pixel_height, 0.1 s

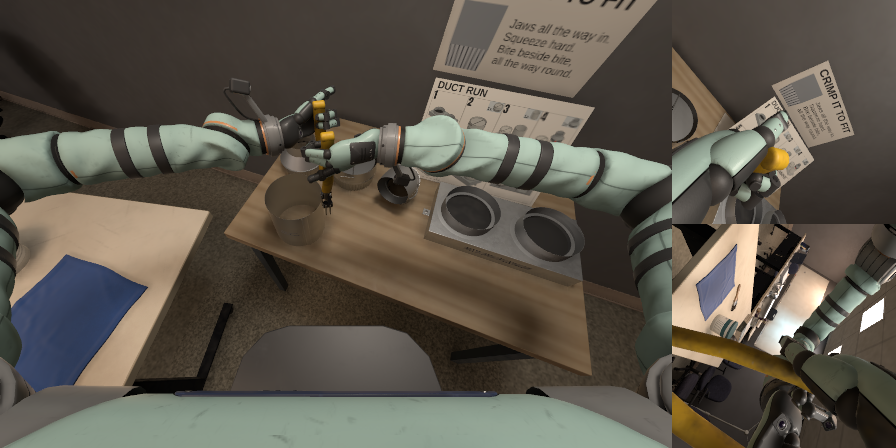R -36 304 345, -67 26 69, -74 -19 -65, 0, tips 54 80 67, 19 46 70, 4 47 73. L 17 270 367, 95 -24 -21, -29 -45 -84, 0, tips 55 -80 66, 18 -33 53, 4 -39 50. Base. Head 0 54. Camera 679, 0 86 51, 100 0 0

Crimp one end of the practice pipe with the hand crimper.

R313142375500500500500t500499500i502498495m498497494 L345117410499500501500t499499501i501497495m501497496
